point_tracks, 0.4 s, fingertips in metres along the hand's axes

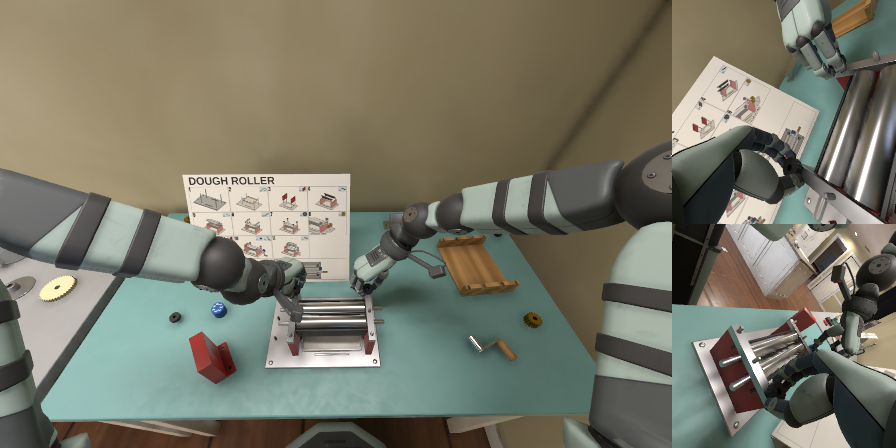R 73 146 562, 0 70 72, -95 22 -21, 16, tips 12 25 104, 20 54 105, 5 53 104, -9 34 52. L -94 147 560, -1 70 72, -36 67 -65, 16, tips 13 -25 104, 21 -54 105, 6 -53 105, -8 -34 52. Base. Camera 1480, 0 -70 -72
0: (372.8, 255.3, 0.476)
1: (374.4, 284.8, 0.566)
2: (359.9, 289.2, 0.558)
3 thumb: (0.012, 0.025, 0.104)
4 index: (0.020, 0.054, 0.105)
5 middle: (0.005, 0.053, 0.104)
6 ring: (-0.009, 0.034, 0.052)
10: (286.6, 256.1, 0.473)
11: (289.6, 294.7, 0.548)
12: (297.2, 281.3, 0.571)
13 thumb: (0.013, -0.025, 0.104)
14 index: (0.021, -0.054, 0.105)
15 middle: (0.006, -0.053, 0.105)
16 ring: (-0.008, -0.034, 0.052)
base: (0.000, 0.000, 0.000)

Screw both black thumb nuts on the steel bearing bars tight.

0: (372.2, 255.1, 0.475)
1: (371.4, 289.0, 0.558)
2: (362.9, 285.2, 0.565)
3 thumb: (0.014, 0.046, 0.096)
4 index: (0.019, 0.042, 0.101)
5 middle: (0.005, 0.044, 0.101)
6 ring: (-0.009, 0.034, 0.049)
10: (286.8, 256.0, 0.475)
11: (289.2, 289.2, 0.558)
12: (298.2, 286.2, 0.564)
13 thumb: (0.015, -0.046, 0.096)
14 index: (0.019, -0.044, 0.102)
15 middle: (0.004, -0.042, 0.101)
16 ring: (-0.008, -0.034, 0.049)
